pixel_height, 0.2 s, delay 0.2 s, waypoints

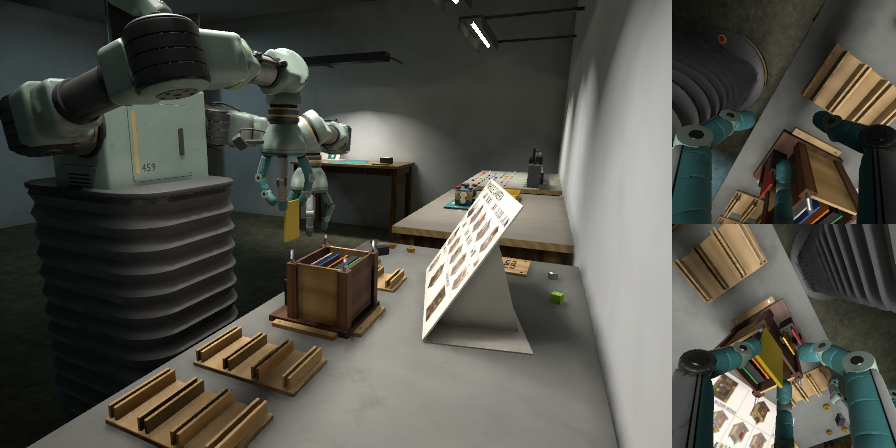R -102 141 838, -2 100 0, -6 0 100, 48, tips 0 -35 146, 22 12 144, -31 18 147. L -65 240 1043, -1 100 0, 82 0 57, 68, tips 0 42 146, 36 -21 147, -36 -21 147. Base. Camera 387, 0 22 98, 100 -1 0

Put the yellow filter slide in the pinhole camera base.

R293212211501501501486t500507498i500500500m507491497 L308226147499500501501t500501500i499500500m499499500 B499500500
